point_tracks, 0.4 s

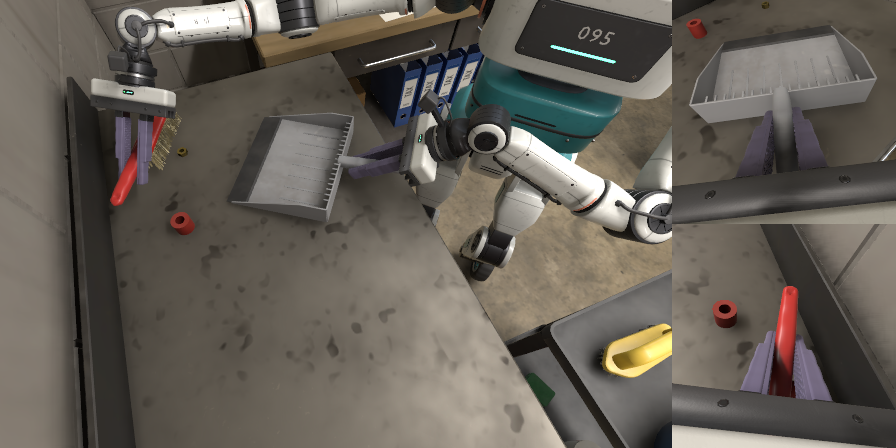R -387 -91 683, -15 96 23, -99 -13 -9, 22. L 45 -118 731, -77 13 63, 23 -86 46, 22. Camera 636, 1 -47 -88
0: (133.7, 110.8, 0.655)
1: (143.8, 177.2, 0.685)
2: (121.2, 174.0, 0.681)
10: (409.5, 150.6, 0.655)
11: (358.9, 157.7, 0.740)
12: (354.8, 173.7, 0.721)

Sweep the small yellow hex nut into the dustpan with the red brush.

0: (133.7, 110.3, 0.654)
1: (138.1, 176.0, 0.683)
2: (127.3, 174.5, 0.681)
10: (408.8, 154.6, 0.666)
11: (357.7, 164.9, 0.745)
12: (355.7, 172.5, 0.736)
